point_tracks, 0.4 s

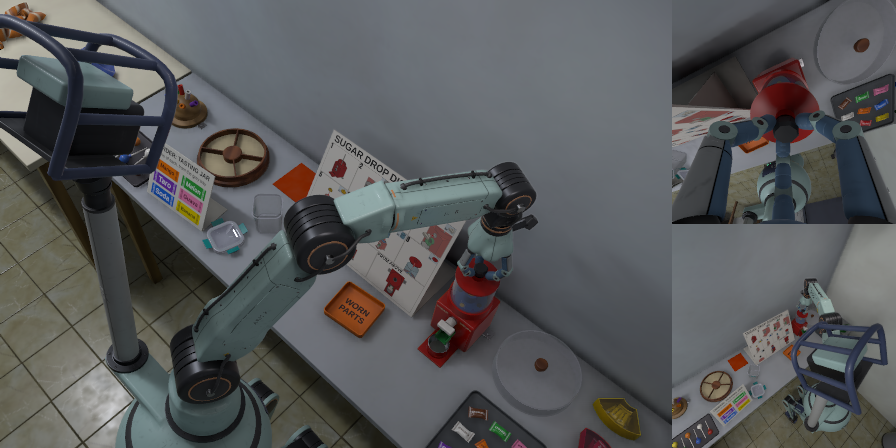R 300 93 1270, -1 61 79, -12 78 -61, 24, tips 0 -19 146, 20 12 145, -17 8 146. Base. Camera 1324, 1 -60 -80
0: (491.4, 233.1, 1.175)
1: (478.6, 258.7, 1.283)
2: (479.0, 276.2, 1.256)
3: (0.000, -0.019, 0.146)
4: (0.020, 0.012, 0.145)
5: (-0.017, 0.008, 0.146)
base: (0.000, 0.000, 0.000)

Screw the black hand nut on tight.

0: (492.1, 232.3, 1.176)
1: (484.7, 263.4, 1.276)
2: (474.2, 270.0, 1.266)
3: (0.000, -0.005, 0.139)
4: (0.004, 0.003, 0.137)
5: (0.000, -0.003, 0.136)
